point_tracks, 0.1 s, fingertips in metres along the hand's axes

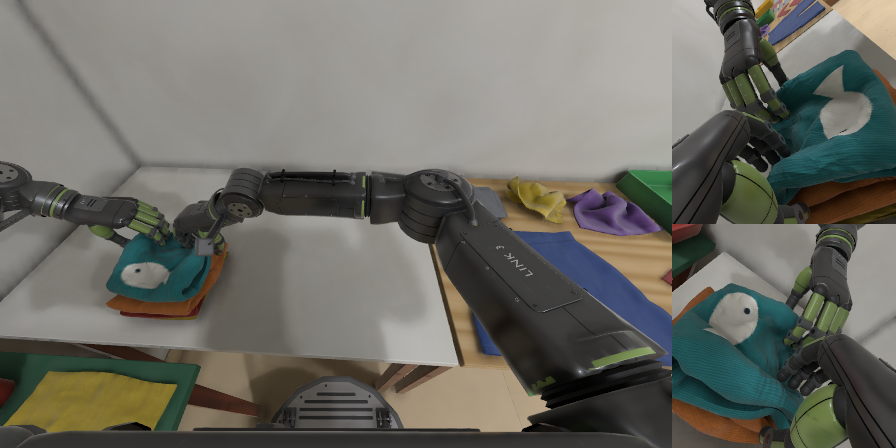R -294 50 518, -22 62 76, -95 -29 -4, 48, tips 15 15 124, 21 78 126, 4 78 125, -12 77 122, -28 79 109. L -423 43 524, 22 62 75, -97 24 9, 48, tips 15 -15 124, 21 -78 125, 4 -77 125, -12 -77 122, -28 -79 109. Base. Camera 1297, 0 -66 -75
0: (189.3, 209.9, 0.427)
1: (217.7, 249.8, 0.519)
2: (187.8, 241.0, 0.516)
3 thumb: (0.015, 0.015, 0.124)
4 index: (0.021, 0.078, 0.126)
5 middle: (0.004, 0.078, 0.125)
6 ring: (-0.012, 0.077, 0.122)
7 little: (-0.028, 0.079, 0.109)
10: (93.6, 205.8, 0.434)
11: (133.5, 245.5, 0.527)
12: (160.5, 238.6, 0.521)
13 thumb: (0.015, -0.015, 0.124)
14 index: (0.021, -0.078, 0.125)
15 middle: (0.004, -0.077, 0.125)
16 ring: (-0.012, -0.077, 0.122)
17 little: (-0.028, -0.079, 0.109)
base: (0.000, 0.000, 0.000)

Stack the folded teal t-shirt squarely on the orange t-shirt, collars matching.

0: (188.3, 208.8, 0.426)
1: (218.7, 249.2, 0.517)
2: (190.0, 241.4, 0.517)
3 thumb: (0.015, 0.016, 0.124)
4 index: (0.021, 0.077, 0.126)
5 middle: (0.004, 0.078, 0.126)
6 ring: (-0.012, 0.078, 0.122)
7 little: (-0.028, 0.080, 0.109)
10: (95.2, 204.8, 0.433)
11: (132.3, 245.0, 0.525)
12: (159.8, 238.9, 0.521)
13 thumb: (0.015, -0.017, 0.124)
14 index: (0.021, -0.077, 0.125)
15 middle: (0.004, -0.078, 0.125)
17 little: (-0.027, -0.080, 0.109)
